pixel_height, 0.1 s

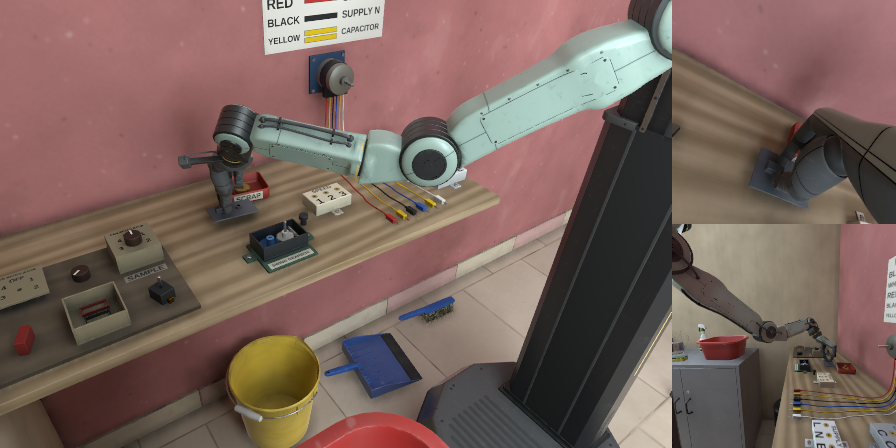R -226 608 933, 0 100 0, -35 0 94, 0, tips 19 43 148, 22 70 150, 8 52 85, -13 48 75. Base. Camera 651, 2 57 82, 100 -3 0

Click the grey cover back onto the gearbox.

R224196061500500500500t502516495i502484494m500500496r500500497 B500500500
